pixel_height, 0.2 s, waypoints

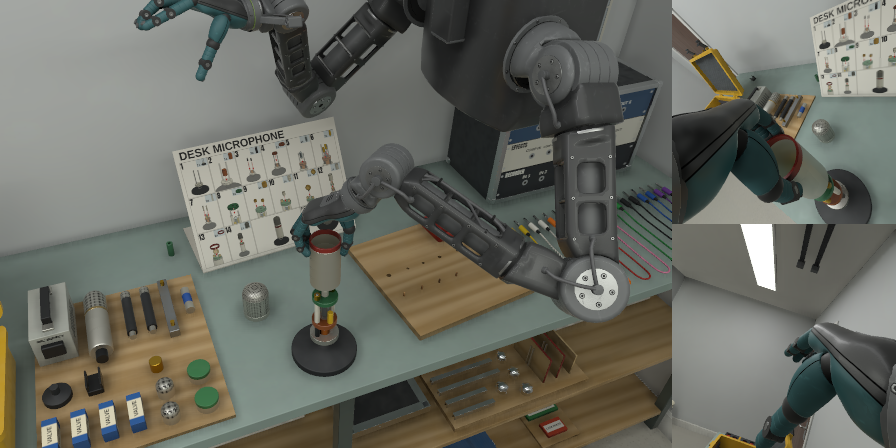R -251 380 926, -57 57 -59, -59 -79 -19, 96, tips 15 -12 123, 21 106 124, 4 106 125, -13 107 122. L -5 718 843, 0 100 0, 96 0 -28, 52, tips 15 -13 124, 21 -81 125, 4 -81 125, -12 -74 122. Base. Camera 1009, 1 62 78, 100 -2 0

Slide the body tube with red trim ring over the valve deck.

R174048629t500500500 L324250278500500500485t501478496i500514498m500508499r500500500 B500500500
